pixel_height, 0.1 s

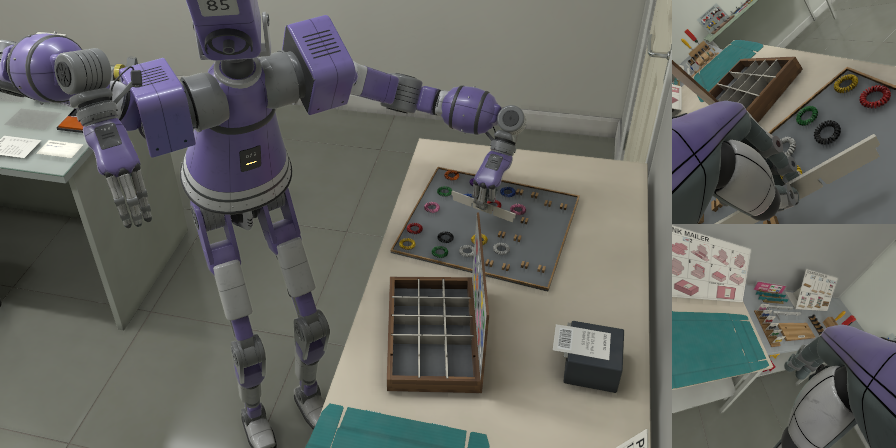R -388 826 1081, 0 100 0, 43 0 -90, 96, tips 15 -12 123, 21 106 124, 4 106 125, -13 107 122. L 304 1316 1632, -3 100 -6, 53 6 85, 0, tips 15 -40 124, 25 -52 125, 6 -53 125, -10 -42 56. Base. Camera 1397, -4 64 77, 100 6 0

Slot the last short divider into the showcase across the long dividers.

R133196572 L472201098500498500500t503481492i497510496m499509495r500499500
